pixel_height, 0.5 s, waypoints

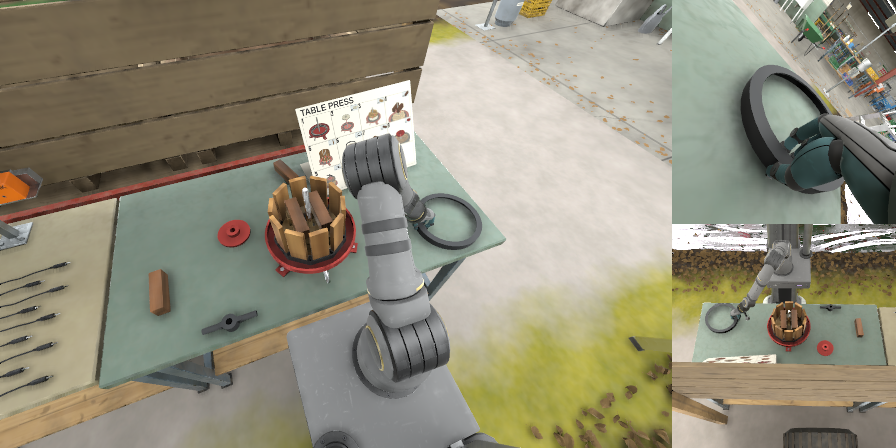R 270 732 498, -1 100 0, 94 1 33, 0, tips 15 33 104, 18 46 101, 3 43 99. Base. Camera 747, 0 82 57, 100 0 0

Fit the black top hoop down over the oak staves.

R421218058500500499500t504531482i499485492m503485489 B500500500
